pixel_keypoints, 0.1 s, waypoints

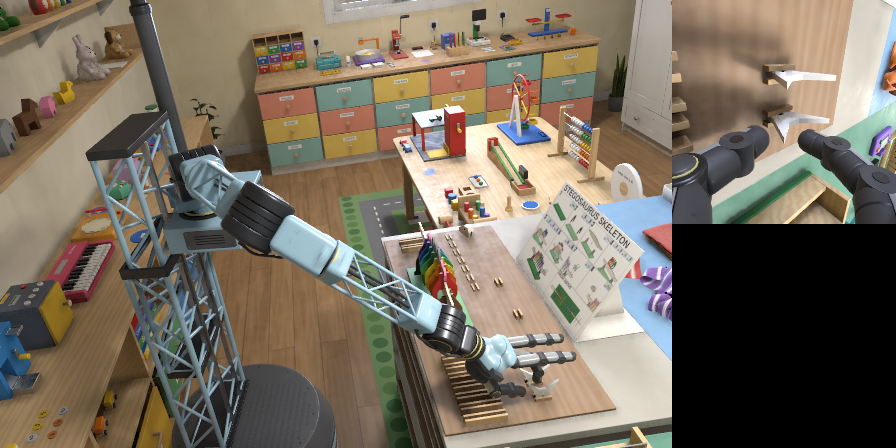R 444 371 1294, 76 53 37, 64 -70 -32, 25, tips 0 -26 176, 30 124 157, 0 23 178, -30 125 157. Camera 1071, -12 -87 -48

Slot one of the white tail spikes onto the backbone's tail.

R659706504686747504698732506t500500500i500499501m500500500r500500500
